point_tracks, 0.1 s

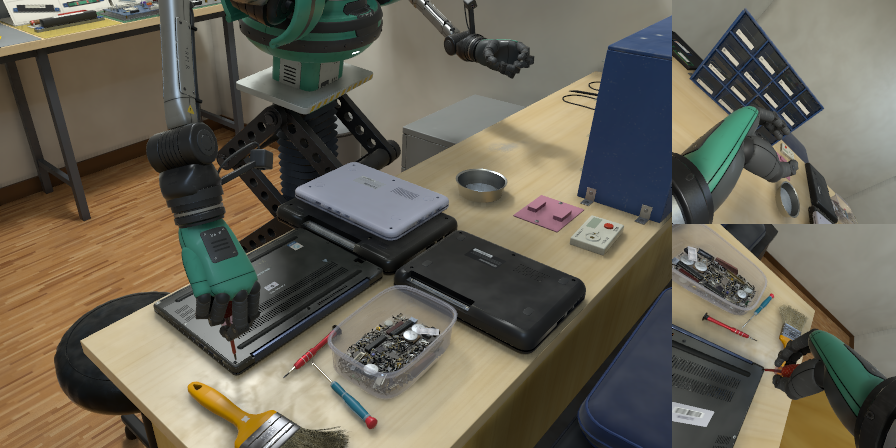R -136 122 760, -18 79 58, 61 55 -57, 10, tips 16 32 124, 24 58 125, 6 56 125, -10 44 56, -22 42 51. L 374 -357 1317, -19 52 -83, -98 -5 20, 42, tips 15 -18 124, 23 -75 126, 6 -75 125, -10 -40 66, -21 -39 60. Base. Camera 584, -2 -86 -51
0: (234.7, 246.1, 0.690)
1: (221.2, 312.3, 0.768)
2: (233.2, 327.3, 0.752)
3: (0.016, 0.032, 0.124)
4: (0.024, 0.058, 0.125)
5: (0.006, 0.056, 0.125)
6: (-0.010, 0.044, 0.056)
7: (-0.022, 0.042, 0.051)
10: (504.2, 43.9, 1.416)
11: (491.8, 59.3, 1.323)
12: (521.1, 59.3, 1.311)
13: (0.015, -0.018, 0.124)
14: (0.023, -0.075, 0.126)
15: (0.006, -0.075, 0.125)
16: (-0.010, -0.040, 0.066)
17: (-0.021, -0.039, 0.060)
base: (0.000, 0.000, 0.000)

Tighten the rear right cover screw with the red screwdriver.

0: (238.7, 238.9, 0.696)
1: (221.4, 313.8, 0.761)
2: (234.4, 321.2, 0.755)
3: (0.018, 0.049, 0.119)
4: (0.022, 0.049, 0.122)
5: (0.006, 0.051, 0.122)
7: (-0.021, 0.042, 0.050)
10: (504.2, 43.9, 1.416)
11: (491.7, 59.2, 1.323)
12: (521.1, 59.3, 1.311)
13: (0.015, -0.018, 0.125)
16: (-0.010, -0.041, 0.066)
